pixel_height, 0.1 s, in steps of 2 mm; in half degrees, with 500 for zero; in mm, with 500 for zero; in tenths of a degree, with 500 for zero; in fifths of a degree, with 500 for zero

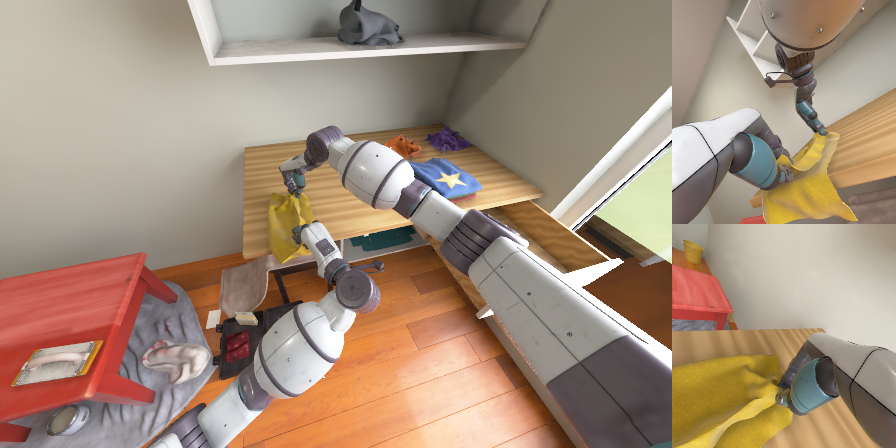R -146 505 644, -6 100 3, -80 -6 60, 0, tips 22 49 153, 26 66 155, 6 60 154. L -93 506 426, -49 66 57, 43 75 -50, 0, tips 21 -48 154, 30 -65 156, 5 -60 155. Base. Head 0 46. Camera 1351, 0 72 69, 100 0 0

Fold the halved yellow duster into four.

R297194418499500498500t503530487i503477490m500491494 L306241418501498502500t505467486i498523490m501509495 B500500500 E500500
